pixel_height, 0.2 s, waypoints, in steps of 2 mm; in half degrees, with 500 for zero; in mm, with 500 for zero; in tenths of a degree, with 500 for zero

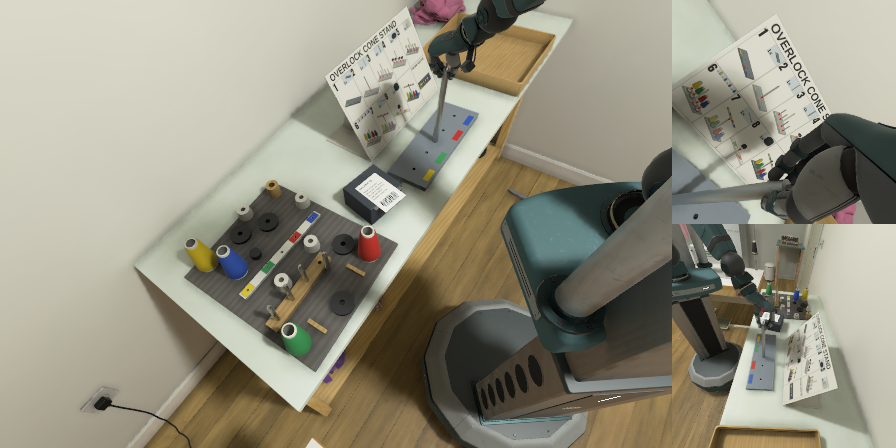R 213 581 812, 20 95 22, -73 0 68, 10, tips 15 33 125, 22 59 126, 4 58 126. Base. Camera 1636, -10 83 54, 99 11 0

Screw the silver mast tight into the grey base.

R445072528498505502490t502523491i498485494m501492497 B500500500
